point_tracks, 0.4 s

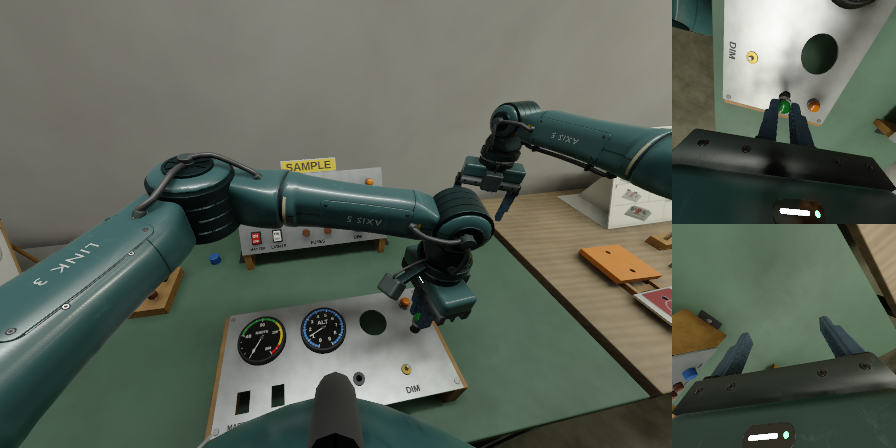R 333 -34 595, 0 77 63, 92 25 -30, 94. L 145 156 424, 1 77 64, -24 -62 75, 16. Base. Head 0 40. Camera 522, 0 -77 -64
0: (494.0, 162.6, 0.519)
1: (448.5, 203.7, 0.612)
2: (500.3, 214.6, 0.578)
10: (437.5, 268.1, 0.347)
11: (414.8, 305.0, 0.437)
12: (425.3, 323.6, 0.410)
base: (0.000, 0.000, 0.000)
head: (-0.002, 0.698)

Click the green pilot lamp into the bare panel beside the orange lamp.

0: (494.1, 162.6, 0.519)
1: (448.5, 203.7, 0.612)
2: (500.3, 214.6, 0.578)
10: (436.1, 273.1, 0.357)
11: (415.5, 310.9, 0.443)
12: (421.0, 321.3, 0.428)
head: (-0.003, 0.697)
